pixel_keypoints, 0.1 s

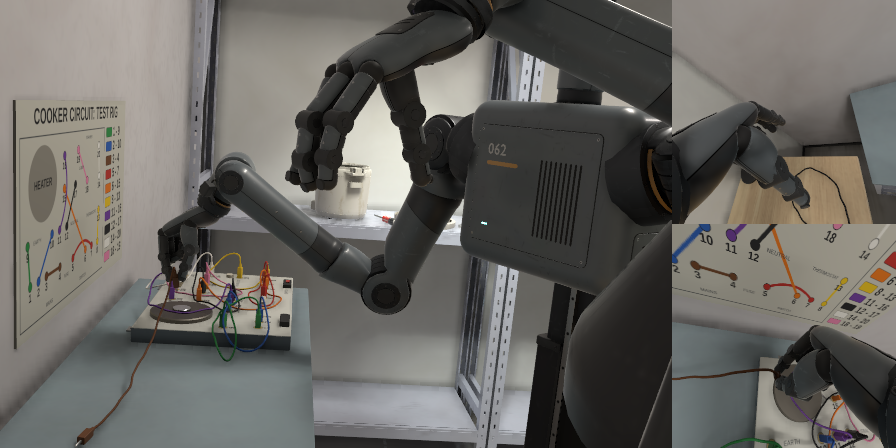R -300 93 1282, -5 100 -7, -93 -3 37, 0, tips 14 38 123, 24 55 126, 6 45 63, -14 43 56. L 25 -44 563, -8 98 17, 84 -3 55, 96, tips 17 13 122, 29 -106 123, 6 -107 125, -18 -107 121. Base. Camera 468, 8 -98 -17

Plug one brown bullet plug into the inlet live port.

R365476533364566516352566515t509523491i498475487m500500501r500499500 L542196500583421500469417500 B500500500
